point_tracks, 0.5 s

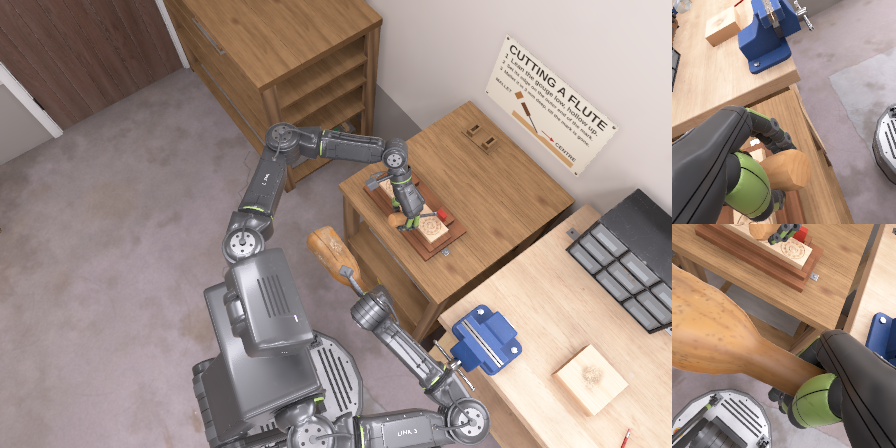R 67 209 1270, -39 38 84, 75 -39 52, 0, tips 13 49 119, 20 42 122, 6 35 118, -11 44 118, -27 46 108. L 179 -11 1403, -19 47 86, -68 -70 23, 27, tips -5 -27 121, 25 -66 125, 8 -72 127, -10 -43 56, -22 -41 51. Base. Camera 2278, -2 -42 -91
0: (382.3, 291.0, 1.169)
1: (357.9, 304.8, 1.264)
2: (363.5, 301.1, 1.275)
3: (0.013, 0.049, 0.119)
4: (0.020, 0.042, 0.122)
5: (0.006, 0.035, 0.118)
6: (-0.011, 0.044, 0.118)
7: (-0.027, 0.046, 0.108)
10: (410.2, 198.0, 1.299)
11: (391.1, 213.6, 1.408)
12: (402.8, 225.0, 1.398)
13: (-0.005, -0.027, 0.121)
14: (0.025, -0.066, 0.125)
15: (0.008, -0.072, 0.127)
16: (-0.010, -0.043, 0.056)
17: (-0.022, -0.041, 0.051)
base: (0.000, 0.000, 0.000)

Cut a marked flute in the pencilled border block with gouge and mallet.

0: (383.0, 291.6, 1.167)
1: (358.0, 304.5, 1.263)
2: (363.5, 300.7, 1.273)
3: (0.023, 0.078, 0.102)
4: (0.017, 0.012, 0.099)
5: (0.005, 0.035, 0.117)
6: (-0.011, 0.043, 0.119)
7: (-0.026, 0.046, 0.108)
10: (427.3, 218.5, 1.280)
11: (414.3, 235.1, 1.391)
12: (423.9, 241.4, 1.382)
13: (0.005, -0.048, 0.116)
14: (0.024, -0.059, 0.123)
15: (0.006, -0.057, 0.122)
